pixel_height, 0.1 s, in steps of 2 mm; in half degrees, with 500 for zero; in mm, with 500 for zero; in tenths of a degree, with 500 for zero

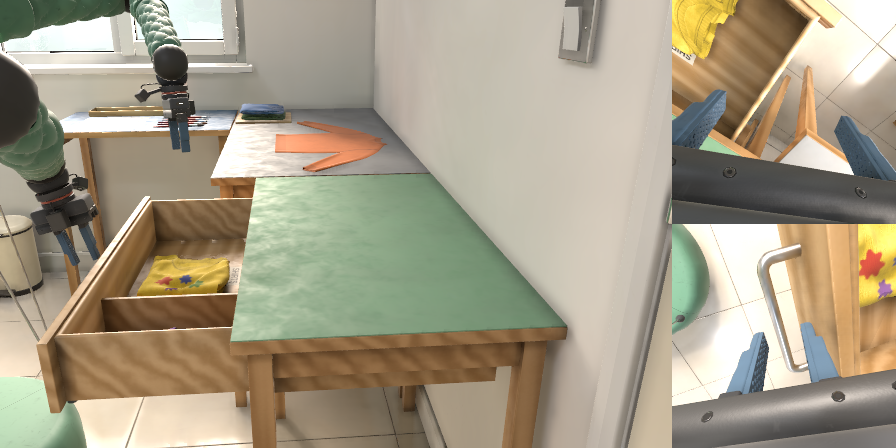R -520 481 1096, 25 97 2, 96 -25 7, 33. L -400 334 1464, 6 99 -13, -44 15 88, 108. Base. Camera 1220, 0 35 94, 100 0 0

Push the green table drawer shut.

R085265359501498491500 L180145443500500500500 B500500500
